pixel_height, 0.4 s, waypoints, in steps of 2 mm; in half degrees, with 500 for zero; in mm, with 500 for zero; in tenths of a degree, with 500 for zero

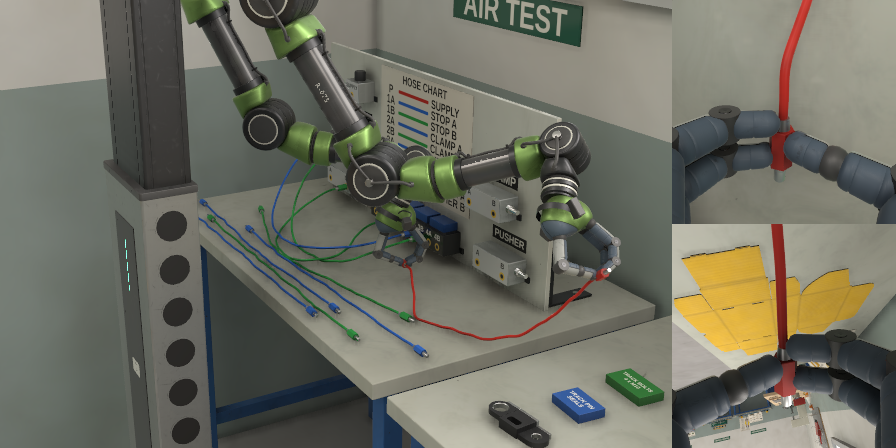R 423 666 1505, 43 74 -52, 85 -15 50, 3, tips 0 -9 126, 12 10 131, -12 12 131. L 145 882 2074, 18 98 -13, -96 15 -22, 4, tips 0 9 126, 12 -11 130, -12 -13 131. Base. Camera 1776, 0 35 94, 100 1 0

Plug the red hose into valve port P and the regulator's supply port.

R592265566502492500497t500514490i500486492m500484490 L397238477504503481496t500486491i500513492m500514492 B500500500
